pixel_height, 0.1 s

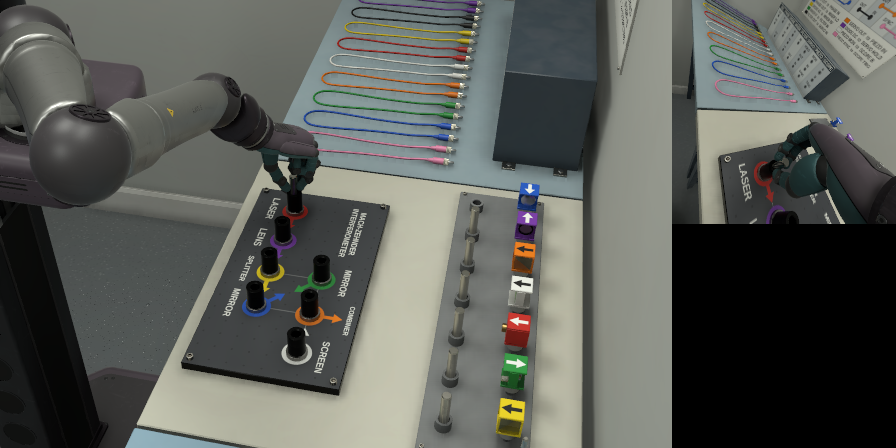R -68 841 1114, 6 100 2, 84 -6 53, 8, tips 16 36 124, 24 61 125, 7 57 125, -10 42 56, -22 41 51. Base. Camera 915, 0 64 77, 100 0 0

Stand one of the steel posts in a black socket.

R291168101500500500528t500486500i499514500m500519500r500500504l500500503 B500500500
